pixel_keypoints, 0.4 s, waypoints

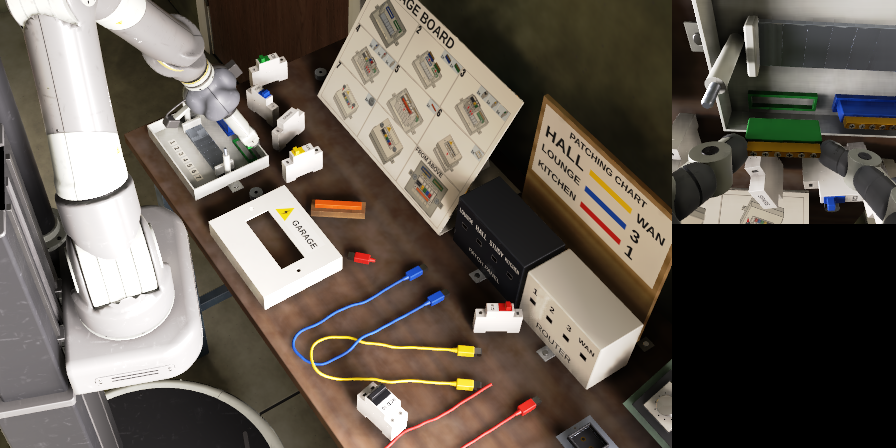R -181 -186 1979, 33 40 86, -53 -67 52, 51, tips 0 -39 175, 30 98 175, 0 36 178, -30 97 176. Camera 1521, 0 -62 -79

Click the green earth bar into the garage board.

R381318509413379512399352507t500543482i500500499m500440467r500502498
